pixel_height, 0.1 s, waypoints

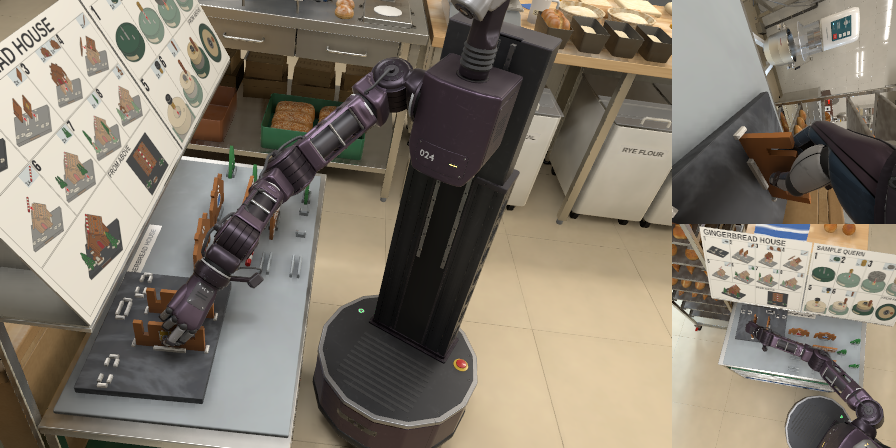R -197 795 628, -57 82 0, -8 -5 -100, 6, tips 12 29 105, 20 47 106, 6 49 105, -9 36 47, -18 35 43. Base. Camera 855, 7 63 77, 99 -11 0

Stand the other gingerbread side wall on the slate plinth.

R171334059500500498504t500497500i500503500m500503500r500500500l501499500 B500500500
